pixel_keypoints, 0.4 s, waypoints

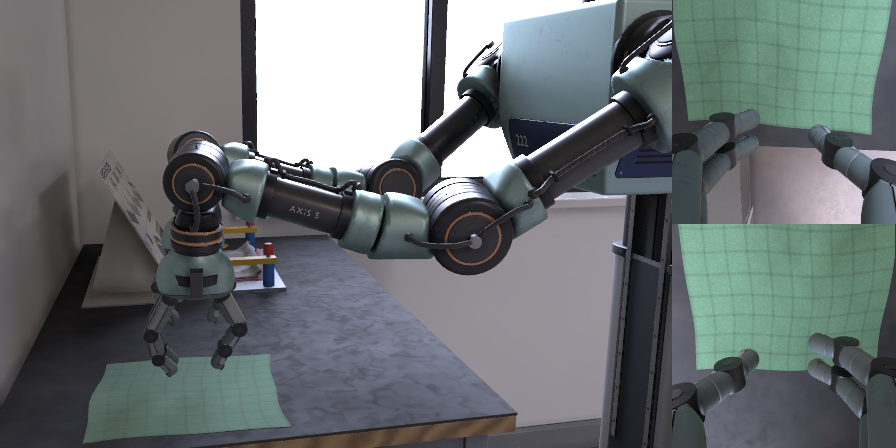R -213 133 1049, -1 100 5, -98 0 -22, 39, tips 0 -29 145, 12 27 146, -12 27 146. L -175 167 875, -8 94 32, 98 1 21, 39, tips 0 29 145, 12 -27 147, -12 -28 146. Base. Camera 426, 1 -98 -19

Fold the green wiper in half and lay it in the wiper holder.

R353549509372665516336667519t500502501i500498500m500499500 L349605531372736520329739523t500499500i500501500m500502501 B500500500
